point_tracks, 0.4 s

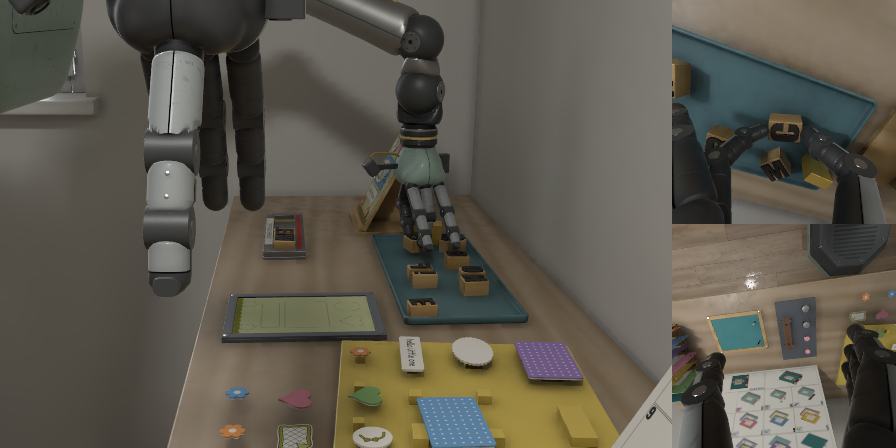R -74 -5 419, -1 96 27, -1 -27 96, 126, tips 0 -75 145, 23 74 147, 0 74 147, -23 74 147. L 131 16 1306, -1 97 24, -32 -23 92, 33, tips 0 27 145, 23 -99 133, 0 -23 146, -23 -99 132. Base. Camera 398, 1 -96 -26
0: (186.4, -24.4, 0.387)
1: (169.1, 256.5, 0.348)
2: (214.1, 183.9, 0.489)
3: (0.000, -0.075, 0.145)
4: (0.023, 0.074, 0.147)
5: (0.000, 0.074, 0.147)
6: (-0.023, 0.074, 0.147)
10: (416.8, 160.7, 1.278)
11: (408.0, 229.3, 1.330)
12: (421.1, 236.9, 1.282)
13: (0.000, 0.027, 0.145)
14: (0.023, -0.099, 0.133)
15: (0.000, -0.023, 0.146)
16: (-0.023, -0.099, 0.132)
base: (0.000, 0.000, 0.000)

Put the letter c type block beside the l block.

0: (185.7, -24.6, 0.387)
1: (168.6, 256.2, 0.348)
2: (213.7, 183.8, 0.489)
10: (417.5, 141.8, 1.270)
11: (410.5, 212.5, 1.316)
12: (419.9, 217.5, 1.282)
13: (0.000, 0.023, 0.144)
14: (0.023, -0.091, 0.138)
15: (0.000, -0.017, 0.145)
16: (-0.023, -0.091, 0.138)
